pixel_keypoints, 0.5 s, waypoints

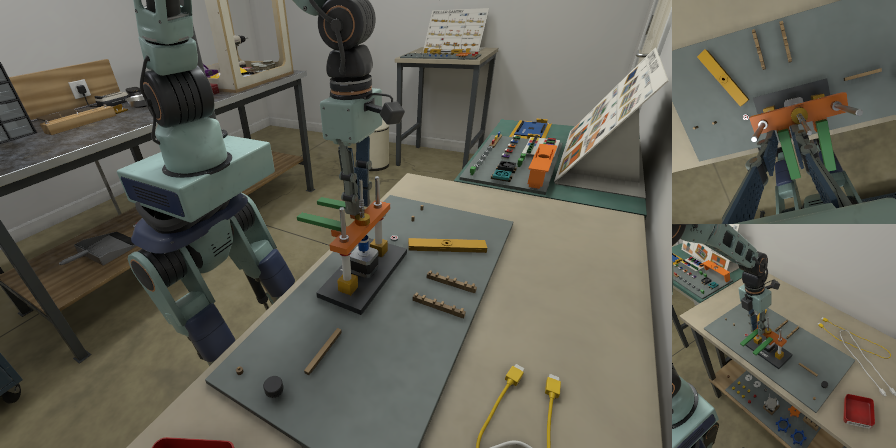R 39 -44 668, 8 84 53, -52 49 -70, 25. Base. Camera 475, -7 -84 -53

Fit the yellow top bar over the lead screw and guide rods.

R525271417535375436519395411 B500500500
